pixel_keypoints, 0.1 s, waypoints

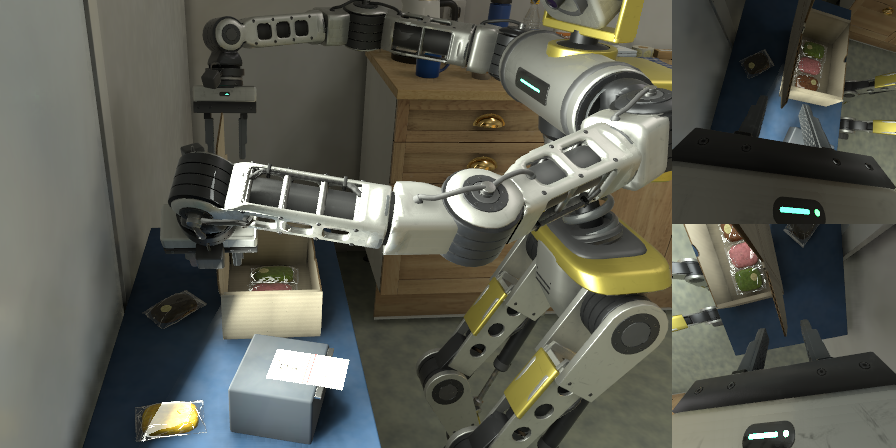R -202 -132 1161, -1 97 22, -99 1 -12, 45. L -161 43 845, -11 39 91, 99 -1 12, 45. Base. Camera 625, 4 -89 -45

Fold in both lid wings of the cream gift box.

R389301503409400502372400502 L374498514404551511357551511 B501500500
